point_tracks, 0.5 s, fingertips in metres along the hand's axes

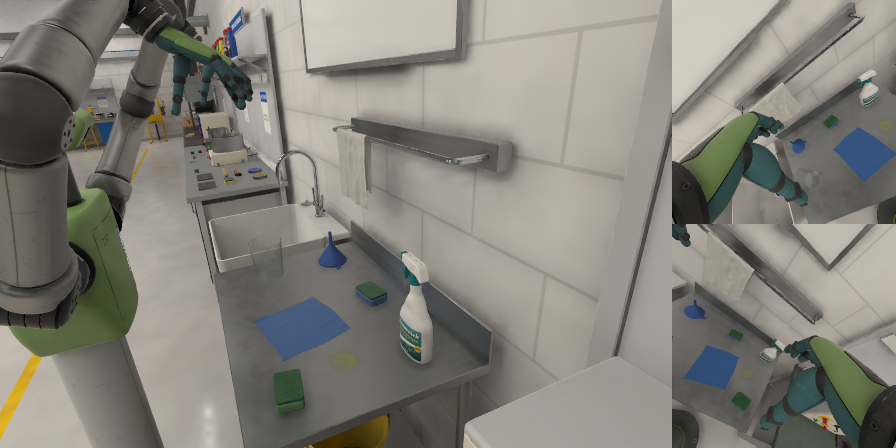R -244 -226 720, 8 93 37, 92 -21 32, 96, tips 15 -12 123, 21 106 124, 4 106 125, -13 107 122, -28 104 102. L -286 -328 986, 8 93 37, -92 21 -32, 96, tips 15 12 123, 21 -106 124, 4 -106 125, -13 -107 122, -28 -104 102. Camera 689, -8 -93 -37
0: (193.8, 35.0, 0.676)
1: (175.2, 108.0, 0.702)
2: (238.0, 101.6, 0.739)
3 thumb: (0.015, -0.012, 0.123)
4 index: (0.021, 0.106, 0.124)
5 middle: (0.004, 0.106, 0.125)
6 ring: (-0.013, 0.107, 0.122)
7 little: (-0.028, 0.104, 0.102)
10: (216.6, 47.2, 0.942)
11: (202.6, 99.8, 0.968)
12: (247.7, 95.5, 1.005)
13 thumb: (0.015, 0.012, 0.123)
14 index: (0.021, -0.106, 0.124)
15 middle: (0.004, -0.106, 0.125)
16 ring: (-0.013, -0.107, 0.122)
17 little: (-0.028, -0.104, 0.102)

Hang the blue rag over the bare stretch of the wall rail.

0: (208.3, 59.2, 0.707)
1: (194.9, 127.8, 0.735)
2: (245.3, 121.5, 0.768)
3 thumb: (0.015, 0.000, 0.124)
4 index: (0.021, 0.092, 0.126)
5 middle: (0.004, 0.093, 0.125)
6 ring: (-0.013, 0.093, 0.122)
7 little: (-0.028, 0.095, 0.106)
